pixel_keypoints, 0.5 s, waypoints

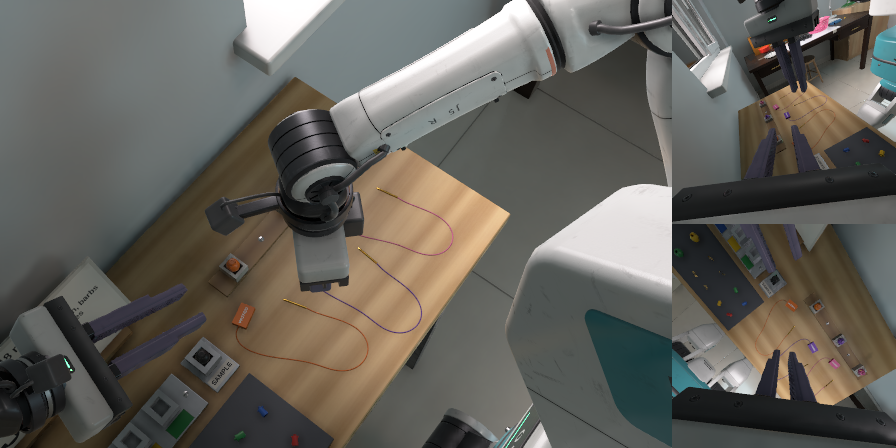R -20 56 820, 0 43 90, -14 -89 43, 16. L -169 95 791, 62 -32 72, 58 80 -15, 28. Base. Camera 907, 2 -43 -90

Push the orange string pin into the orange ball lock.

R460538550456616545469577543 L265714567359631547328596551 B500500500
